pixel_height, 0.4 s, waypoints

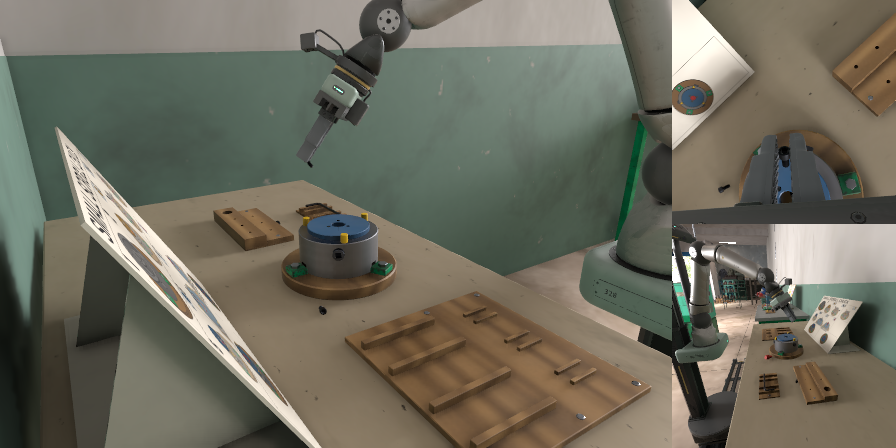R -50 151 739, -55 83 -8, 12 17 98, 9. Camera 348, -1 35 94, 100 2 0

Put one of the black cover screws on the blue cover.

R326180159515486557491
